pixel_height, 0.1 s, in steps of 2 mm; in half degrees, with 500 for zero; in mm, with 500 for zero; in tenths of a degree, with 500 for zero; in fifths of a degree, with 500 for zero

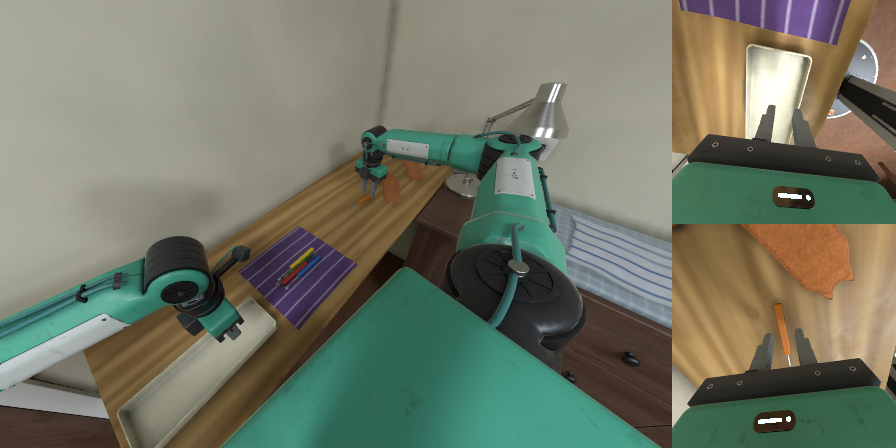R 127 530 711, 0 100 1, 71 0 -71, 32. L -216 471 172, 0 100 -1, 77 -1 -63, 26. Base. Head -43 45. Camera 1393, 0 71 71, 100 0 0

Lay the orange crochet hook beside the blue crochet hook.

R365194423 L228326461 B500500500 E501500
